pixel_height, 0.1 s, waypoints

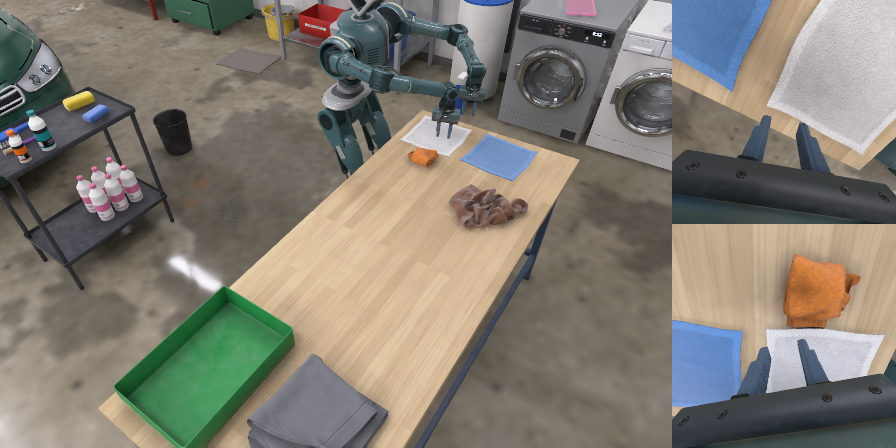R 412 1234 1815, -1 100 1, -94 -1 33, 36. L 557 1248 2007, -2 100 0, -94 -2 33, 34. Base. Camera 1350, -3 69 72, 100 4 0

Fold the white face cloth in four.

R446136097500505500497 L467115087499512501500 B500500500
